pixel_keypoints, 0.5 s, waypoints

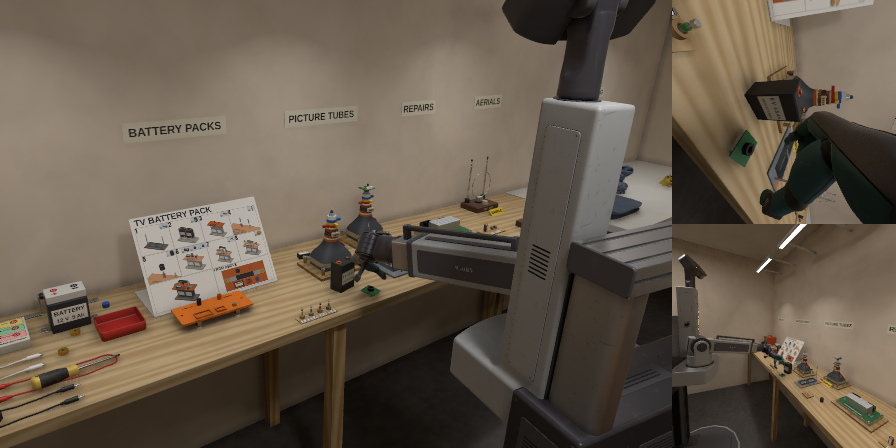R 120 152 1624, 52 55 65, -61 -29 73, 44, tips 15 4 122, 15 91 122, 6 36 87, -9 32 78, -18 32 70. Base. Camera 1603, 2 -93 -35

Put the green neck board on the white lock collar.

R512563489537585503521576497t500499500i500500500m500500500r500500499l500500501 B500500500
